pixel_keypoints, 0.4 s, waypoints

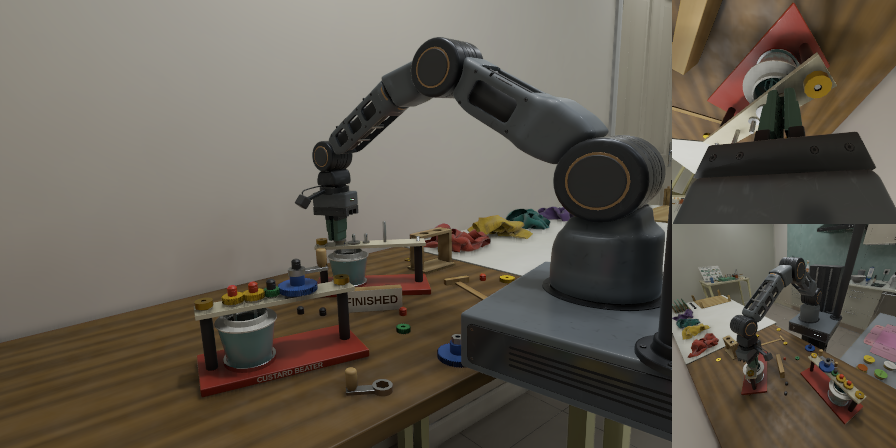R 3 26 1032, 6 98 19, -82 -6 57, 6. Base. Camera 365, -6 -98 -19

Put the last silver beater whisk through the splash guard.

R497444501508519497494518505 B500500500
